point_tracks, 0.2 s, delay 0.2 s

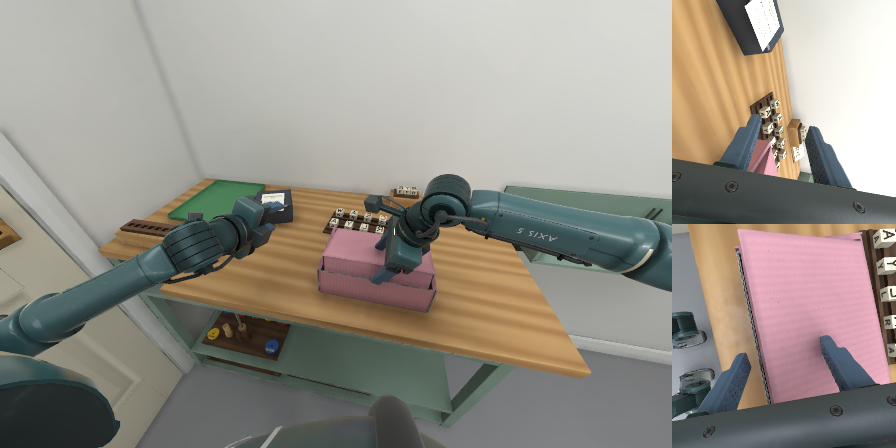R 94 82 493, -32 55 77, 21 -75 63, 75. L -144 -16 523, 29 -24 93, 43 -83 -35, 48. Base. Camera 472, 0 -80 -60
0: (409.9, 231.5, 0.401)
1: (376.1, 280.7, 0.463)
2: (380.3, 243.0, 0.523)
10: (236.0, 229.8, 0.412)
11: (277.5, 203.2, 0.511)
12: (267.6, 228.4, 0.535)
base: (0.000, 0.000, 0.000)

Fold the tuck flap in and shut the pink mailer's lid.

0: (409.2, 236.2, 0.404)
1: (375.5, 286.2, 0.463)
2: (379.8, 246.6, 0.528)
10: (227.3, 220.8, 0.434)
11: (263.6, 192.9, 0.533)
12: (262.8, 220.3, 0.556)
